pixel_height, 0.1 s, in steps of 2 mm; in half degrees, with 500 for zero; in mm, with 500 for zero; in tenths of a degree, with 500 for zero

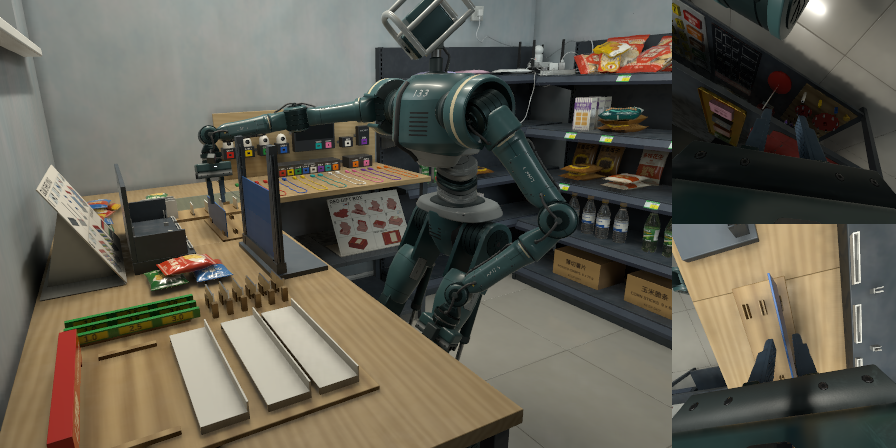R -402 359 1540, 8 99 -16, -89 0 -45, 24. L 202 722 1121, -46 88 -9, 60 24 -76, 34. Base. Camera 1274, -1 28 96, 100 4 0

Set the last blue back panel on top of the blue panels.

R217206445499500502500 L421361276 B500500500
